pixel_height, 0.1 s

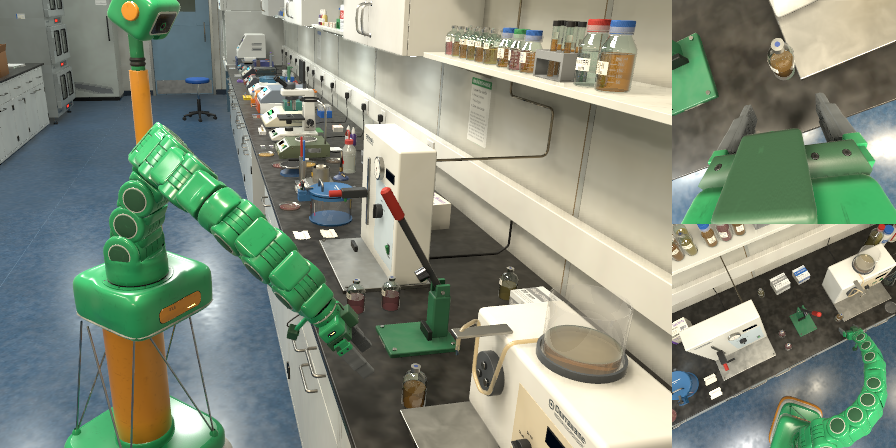R 70 697 1082, 64 77 0, -1 1 -100, 86. Camera 810, 1 35 94, 100 -2 0

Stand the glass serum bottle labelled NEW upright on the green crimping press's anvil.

R370370088498498495500
